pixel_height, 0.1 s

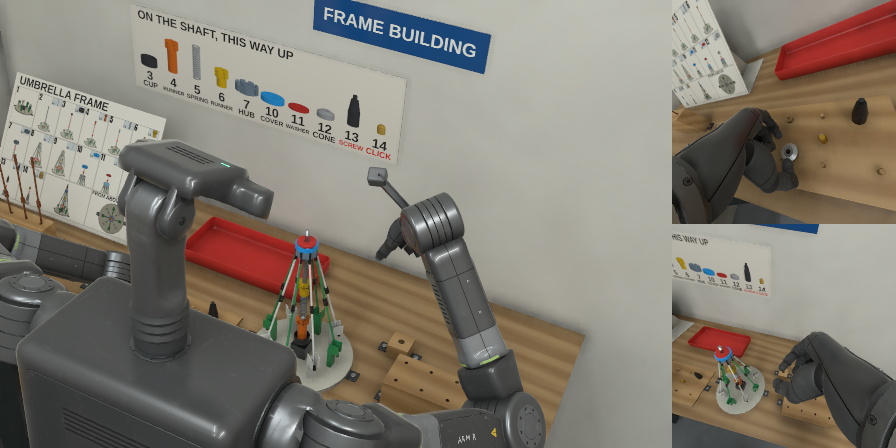R 136 866 1114, -43 87 26, 52 0 86, 5, tips 15 32 124, 16 61 125, 6 43 74, -10 41 66, -22 40 59. L -299 1220 1319, 15 99 0, 7 -1 -100, 21, tips 17 -22 106, 17 -72 107, 6 -44 74, -10 -40 66, -21 -39 60. Base. Camera 1247, 4 59 80, 100 -6 0

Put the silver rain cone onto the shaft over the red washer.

R386248381500500500501t500500500i500500500m500500500r500500500l500500500 L151317014501500499500t500500500m500500500r500500500l500500500 B500500500
